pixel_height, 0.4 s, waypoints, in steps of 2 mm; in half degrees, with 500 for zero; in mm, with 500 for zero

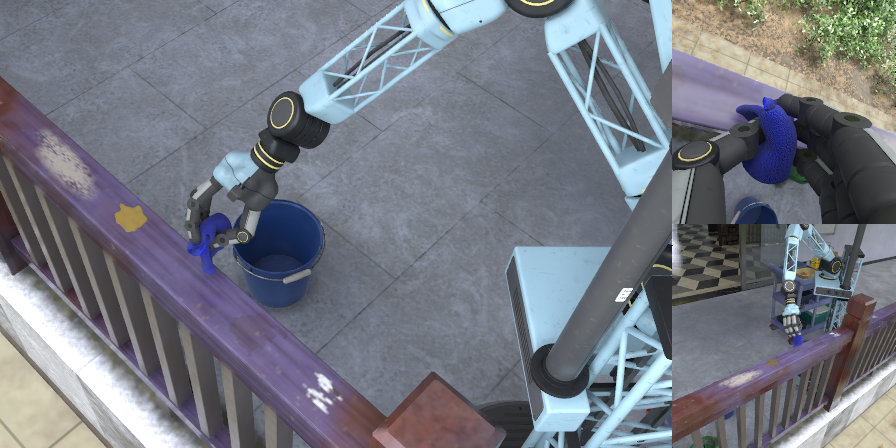R -172 1206 860, -60 74 -32, -76 -40 51, 19, tips 0 -26 175, 30 1 177, 0 16 179, -30 6 178. Camera 2263, 5 81 59, 100 -6 0

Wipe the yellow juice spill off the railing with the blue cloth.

R159216521507503509485t500515495i500494497m500489496r500492496
